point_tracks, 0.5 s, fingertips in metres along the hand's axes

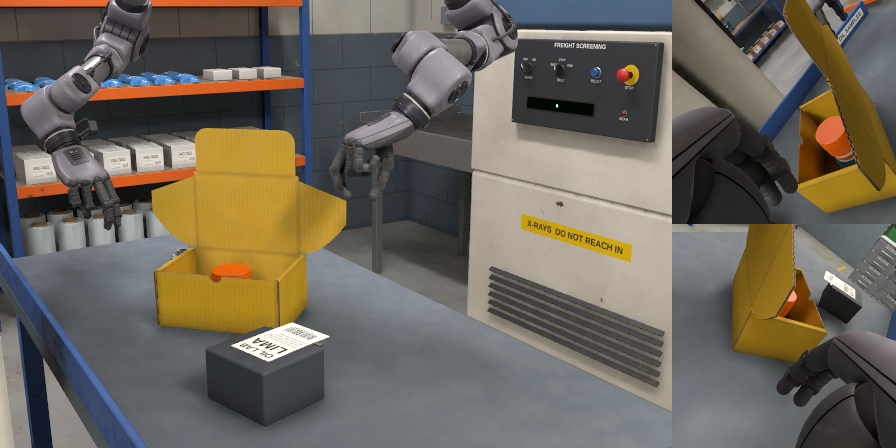R -446 -14 1485, 7 94 33, 71 18 -68, 77, tips 15 1 124, 25 93 126, 5 93 125, -11 40 66, -27 38 60. L 39 -53 1279, -13 98 17, 98 11 14, 30, tips 15 -25 124, 22 -69 125, 5 -69 125, -11 -40 66, -27 -38 59. Base. Camera 505, -1 -97 -26
0: (87.4, 153.8, 1.445)
1: (85.6, 211.1, 1.518)
2: (111.7, 220.4, 1.451)
3 thumb: (0.015, 0.001, 0.124)
4 index: (0.025, 0.093, 0.126)
5 middle: (0.005, 0.093, 0.125)
6 ring: (-0.011, 0.040, 0.066)
7 little: (-0.027, 0.038, 0.060)
10: (369.3, 116.7, 1.258)
11: (374.1, 192.3, 1.283)
12: (344.1, 188.9, 1.276)
13 thumb: (0.015, -0.025, 0.124)
14 index: (0.022, -0.069, 0.125)
15 middle: (0.005, -0.069, 0.125)
16 ring: (-0.011, -0.040, 0.066)
17 little: (-0.027, -0.038, 0.059)
base: (0.000, 0.000, 0.000)

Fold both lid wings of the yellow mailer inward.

0: (90.0, 149.0, 1.442)
1: (94.3, 207.8, 1.512)
2: (113.9, 214.7, 1.445)
3 thumb: (0.015, 0.007, 0.124)
4 index: (0.024, 0.089, 0.126)
5 middle: (0.005, 0.087, 0.125)
7 little: (-0.027, 0.038, 0.059)
10: (366.5, 112.2, 1.262)
11: (368.3, 187.2, 1.291)
12: (339.1, 183.4, 1.279)
13 thumb: (0.015, -0.024, 0.124)
15 middle: (0.005, -0.068, 0.125)
